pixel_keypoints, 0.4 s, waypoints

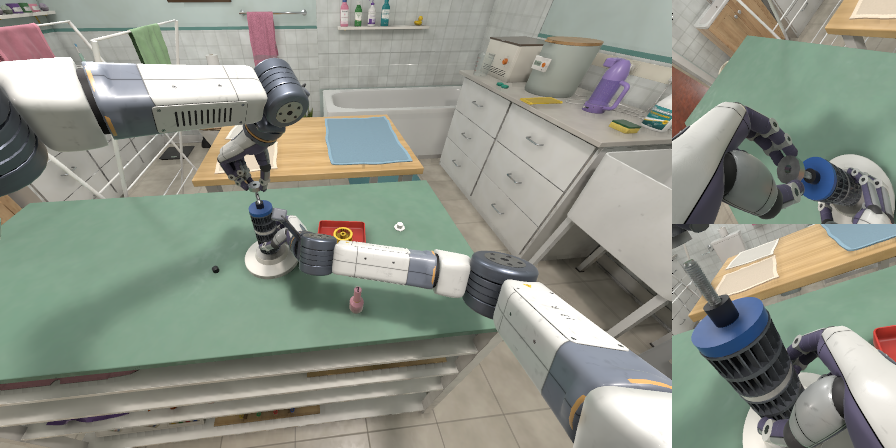R -173 34 671, -80 28 53, 24 -65 72, 49, tips 16 13 124, 24 77 125, 6 77 125, -10 43 56, -22 42 51. L -177 -87 557, 0 74 68, 93 24 -27, 22, tips 15 -27 124, 24 -63 125, 6 -64 126, -10 -43 56, -22 -42 51. Base. Camera 1387, 0 -74 -67

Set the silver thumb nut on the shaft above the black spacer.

R467500503429530511438509495t499524495i499490498m499489497r500500500l501499501 L404359505423442508413438501t501486497i499506498m500509497r500500500l500500500 B500500500
